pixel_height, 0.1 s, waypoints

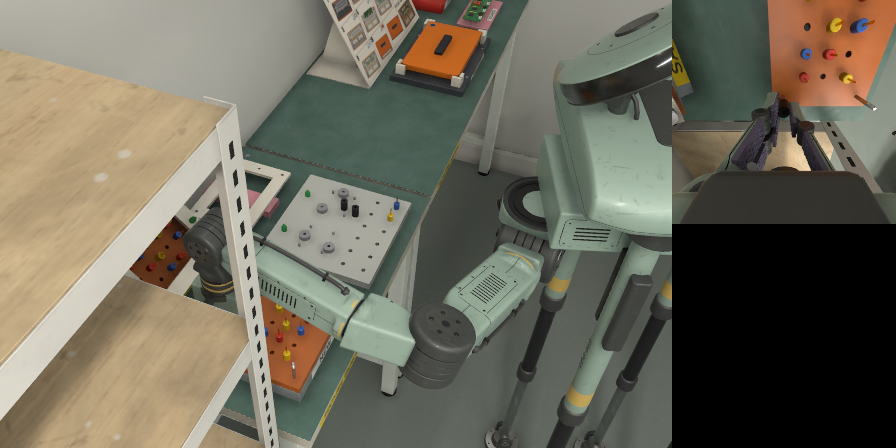R -187 1009 739, 0 100 0, 92 0 -40, 13. Base. Camera 1094, 0 71 71, 100 0 0

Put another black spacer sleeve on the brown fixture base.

R230338075500499499488 B500501500
